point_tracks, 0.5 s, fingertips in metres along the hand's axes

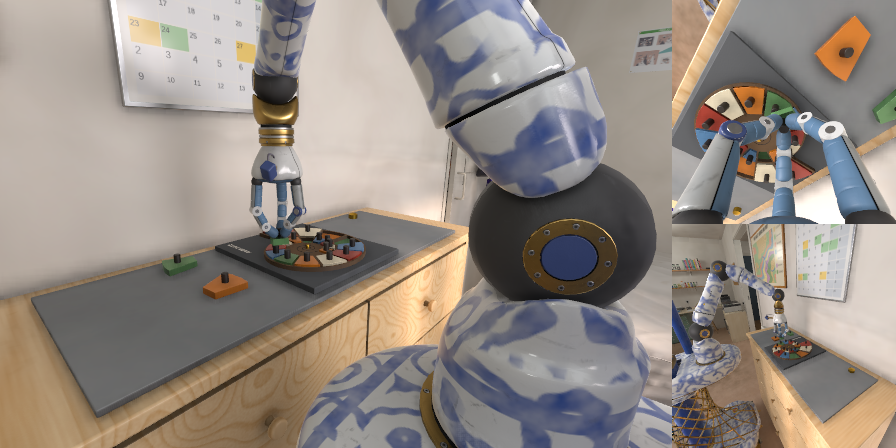R -103 9 619, -1 97 26, -87 -13 47, 7, tips 0 -11 146, 9 5 146, -11 6 146. Base. Camera 266, 2 -96 -27
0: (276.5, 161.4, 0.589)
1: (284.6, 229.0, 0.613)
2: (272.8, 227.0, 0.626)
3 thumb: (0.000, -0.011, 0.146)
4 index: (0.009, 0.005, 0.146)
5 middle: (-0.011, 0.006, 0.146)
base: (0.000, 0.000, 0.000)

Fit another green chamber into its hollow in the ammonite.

0: (300.5, 157.6, 0.679)
1: (305.9, 215.4, 0.714)
2: (296.5, 216.0, 0.708)
3 thumb: (0.000, -0.003, 0.142)
4 index: (-0.001, -0.001, 0.140)
5 middle: (-0.001, 0.001, 0.140)
